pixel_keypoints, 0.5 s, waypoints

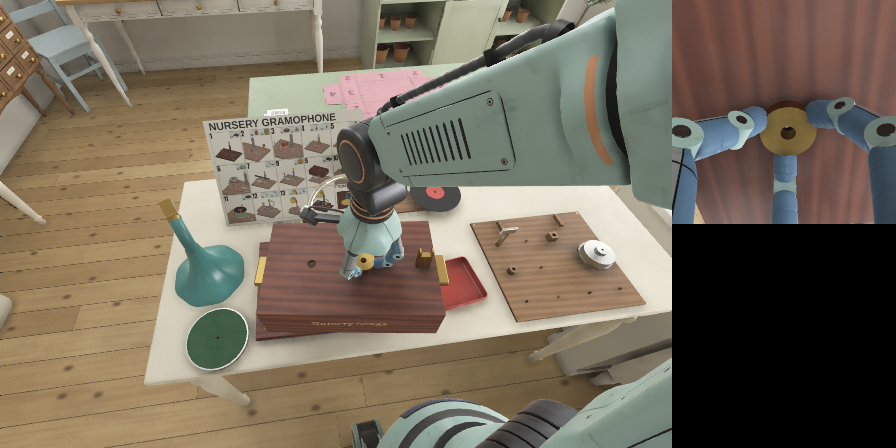R 50 65 551, 1 59 81, 61 -64 46, 30, tips 0 -21 145, 24 12 147, -19 12 145. Base. Head -8 54. Camera 759, 0 -59 -81

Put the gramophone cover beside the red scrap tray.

R636495460602563481620553453t501526485i461482472m530484481 B500500500 E499500
